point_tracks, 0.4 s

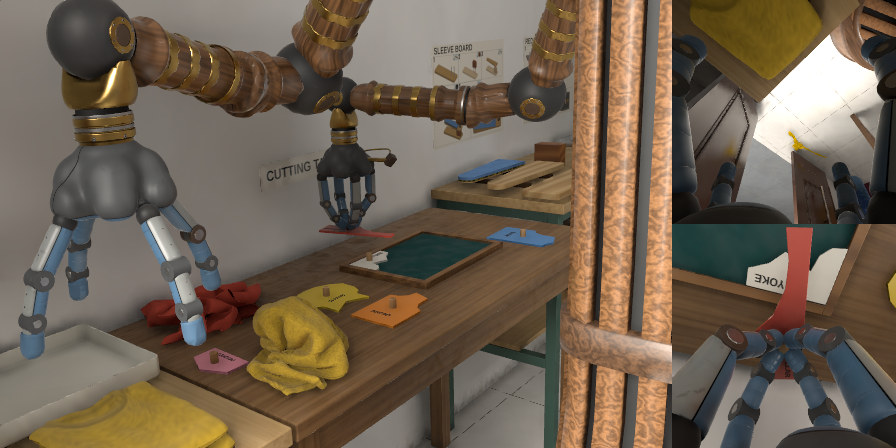R 29 -7 1620, 6 96 26, -94 14 -30, 8, tips 0 -14 178, 14 0 178, 1 13 179, -13 0 179. L -222 89 768, 6 96 26, 66 -23 72, 195, tips 0 110 179, 110 0 179, 0 -110 179, -110 0 179. Base. Camera 514, -6 -96 -26
0: (344.9, 168.1, 1.589)
1: (353.3, 219.1, 1.624)
2: (341.9, 220.7, 1.615)
3: (0.000, -0.014, 0.178)
4: (0.014, 0.000, 0.178)
5: (0.001, 0.013, 0.179)
6: (-0.013, 0.000, 0.179)
10: (114.0, 197.4, 0.737)
11: (207.9, 276.7, 0.846)
12: (34.0, 340.2, 0.691)
13: (0.000, 0.110, 0.179)
14: (0.110, 0.000, 0.179)
15: (0.000, -0.110, 0.179)
16: (-0.110, 0.000, 0.179)
base: (0.000, 0.000, 0.000)

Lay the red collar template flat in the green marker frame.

0: (356.3, 165.8, 1.603)
1: (363.4, 216.8, 1.634)
2: (354.7, 217.4, 1.633)
3: (0.000, -0.001, 0.170)
4: (-0.006, 0.000, 0.166)
5: (0.000, -0.008, 0.166)
6: (0.008, 0.000, 0.166)
10: (114.1, 197.4, 0.738)
11: (207.9, 276.9, 0.846)
12: (33.9, 340.1, 0.691)
